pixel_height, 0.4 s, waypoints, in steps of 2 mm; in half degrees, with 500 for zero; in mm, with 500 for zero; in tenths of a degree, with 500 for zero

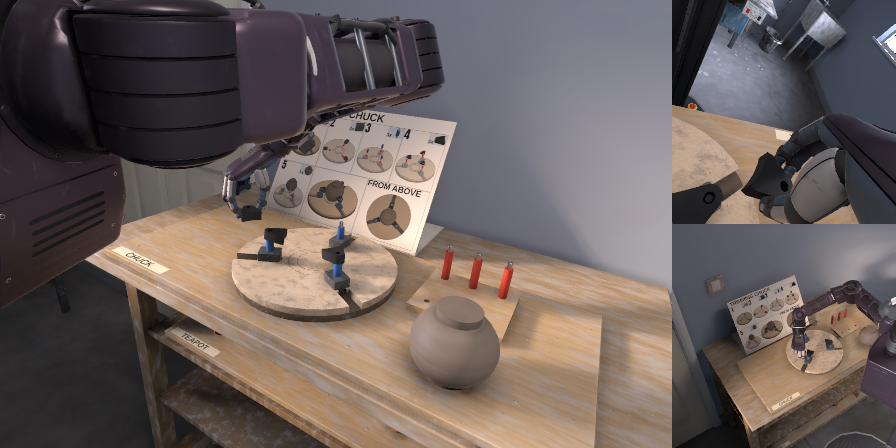R -147 276 684, 0 100 0, -93 0 -36, 21, tips 12 19 104, 20 55 106, 5 50 105, -8 35 47, -18 35 43. Base. Camera 1239, 2 40 92, 100 -5 0

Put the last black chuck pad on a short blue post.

R297204485499558500486t501514497i499493498m500495497r500500500l500499501 B500500500
